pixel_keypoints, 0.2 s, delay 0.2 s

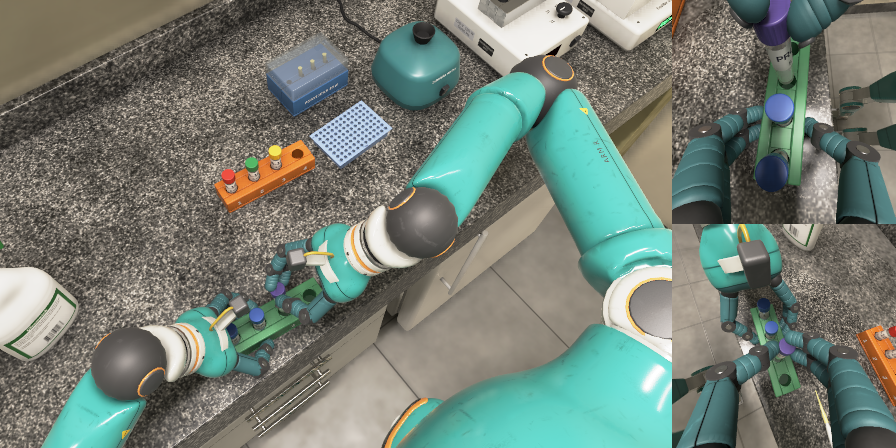R -69 85 727, -66 37 65, -25 -93 27, 7, tips 0 -13 145, 12 9 145, -12 14 147. L -112 146 789, 41 2 91, 57 77 -28, 39, tips 0 28 145, 12 -28 146, -12 -28 147. Camera 792, 2 -46 -89

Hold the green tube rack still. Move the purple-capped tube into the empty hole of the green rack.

R509554506447611507444588504t500508497i500497499m500489496 L365677502427675504411637499t500485496i500511497m500512497
